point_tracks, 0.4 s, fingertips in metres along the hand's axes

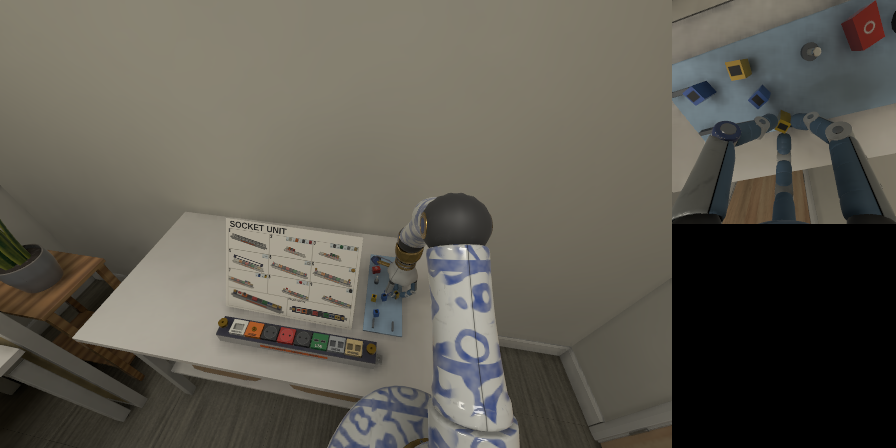R 203 224 887, 0 73 68, 83 -38 41, 18, tips 0 -17 147, 15 9 147, -15 8 147. Base. Camera 811, 0 -73 -69
0: (402.4, 268.3, 0.806)
1: (392.1, 293.5, 0.879)
2: (400.6, 287.9, 0.895)
3 thumb: (0.000, -0.017, 0.147)
4 index: (0.015, 0.009, 0.147)
5 middle: (-0.015, 0.008, 0.147)
base: (0.000, 0.000, 0.000)

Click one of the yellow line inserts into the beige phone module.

0: (402.3, 269.0, 0.807)
1: (394.0, 292.7, 0.885)
2: (398.4, 289.8, 0.893)
3 thumb: (0.000, -0.010, 0.144)
4 index: (0.006, 0.004, 0.143)
5 middle: (-0.006, 0.003, 0.143)
base: (0.000, 0.000, 0.001)
